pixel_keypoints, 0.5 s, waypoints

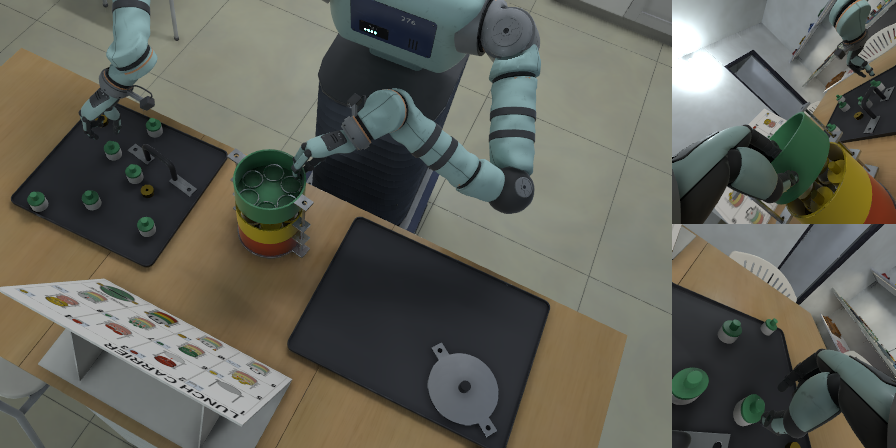R -483 -191 1270, -8 49 87, -92 31 -26, 17, tips 13 19 105, 13 60 106, 6 37 62. L -65 -99 1153, -48 59 65, 74 -13 66, 0, tips 14 -37 102, 18 -46 104, 4 -47 104. Base. Camera 1125, 8 -49 -87

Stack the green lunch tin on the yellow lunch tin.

R255305500280358501259366499t500500500m500499499 L495361509469426508461427508t503477487i499518490m500509495 B500500500
